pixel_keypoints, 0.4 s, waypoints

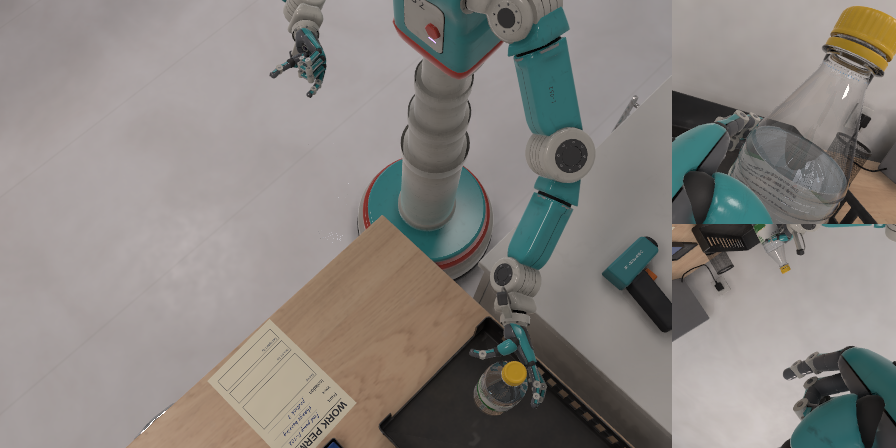R -66 -217 1052, -56 72 -41, 83 50 -26, 40, tips 10 -3 82, 10 65 82, 4 29 49, -7 26 43, -15 26 39. L 241 234 1004, -66 74 -12, -72 -59 37, 63, tips 10 25 70, 14 -87 70, 2 -88 70, -8 -88 68, -21 -83 54. Camera 1155, -7 -38 -92

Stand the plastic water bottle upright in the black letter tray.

R500220500440276501474303499t501499500m500500500r500500499l500500499 L729611499656674499703730499t500500500i500500500m500499499r500500500l500499500
